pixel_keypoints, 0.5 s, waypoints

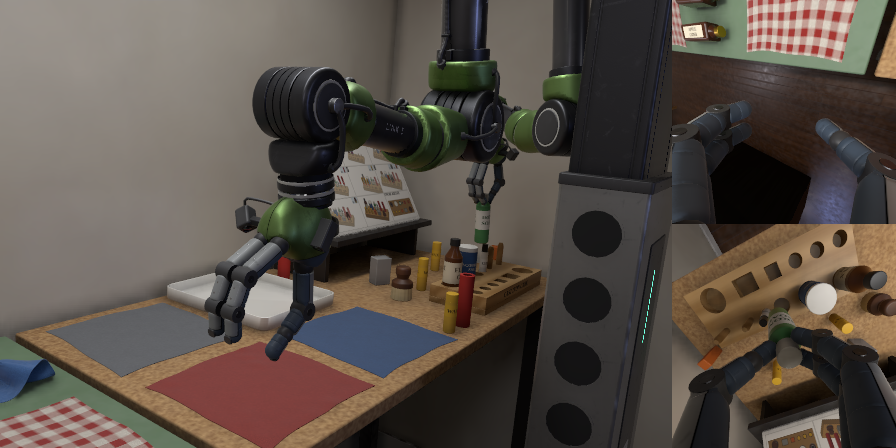R 369 -65 1467, -9 98 16, -82 2 -56, 13, tips 0 -14 145, 12 15 147, -12 16 147. L -83 110 589, -38 90 -24, 50 41 76, 60, tips 0 39 145, 12 -38 146, -12 -38 146. Base. Camera 1226, 6 -98 -19

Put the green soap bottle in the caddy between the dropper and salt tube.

R654421513648493505642491511t500510496i500491497m500491497 L463502500441680503390645497t500500500i500500500m500500500 B500500500
